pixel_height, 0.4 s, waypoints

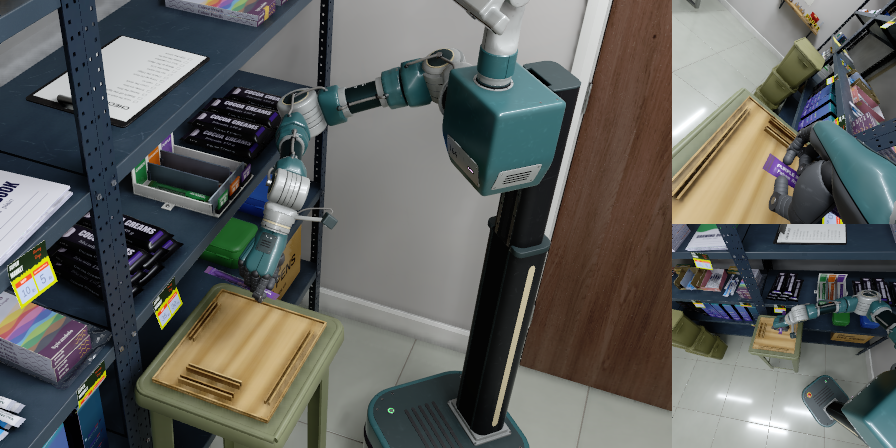R -88 1189 1300, -8 100 -2, -37 -5 -93, 7, tips 18 31 106, 18 62 108, 7 45 63, -10 42 57, -22 42 52. Base. Camera 1536, 3 61 79, 100 -5 0

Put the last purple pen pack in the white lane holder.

R275256363500497497493t500504498i501495498m500501499r499501499l500501499 B500500500
